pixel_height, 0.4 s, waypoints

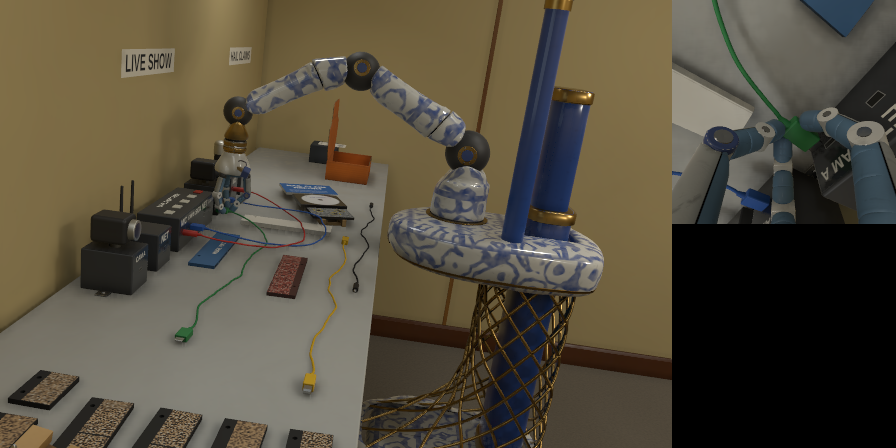R -227 459 1685, -2 100 0, -100 -2 3, 13, tips 0 -8 145, 21 12 146, -10 4 145. Base. Camera 508, 3 27 96, 99 -12 0

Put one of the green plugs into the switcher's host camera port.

R229207048498485504488t500505497i486493494m512498494 B500500500
